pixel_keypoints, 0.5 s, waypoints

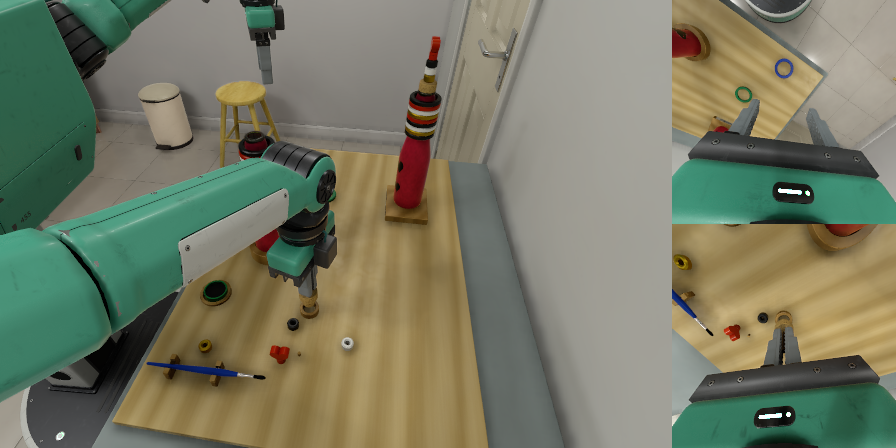R -45 96 567, 1 73 69, 42 -63 66, 5. L -146 -317 746, -2 73 69, -23 -67 70, 70. Base. Camera 542, 1 -73 -69

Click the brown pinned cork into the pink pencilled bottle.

R425263304434408336442396335 L421170500427258500431282500 B500500500
